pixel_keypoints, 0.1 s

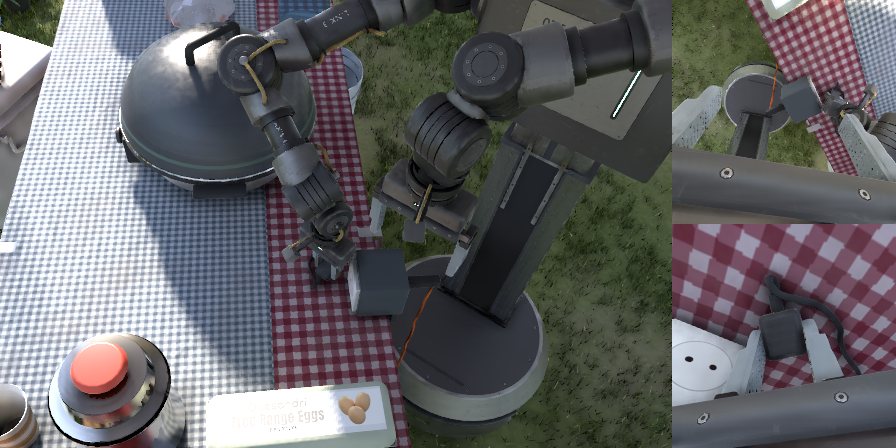R -18 89 1279, -1 56 83, -75 -56 36, 35. L 108 27 842, -7 60 79, -83 -48 29, 110. Camera 1106, 7 -60 -79

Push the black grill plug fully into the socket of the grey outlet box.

R490514497498570499483551496 L594443500
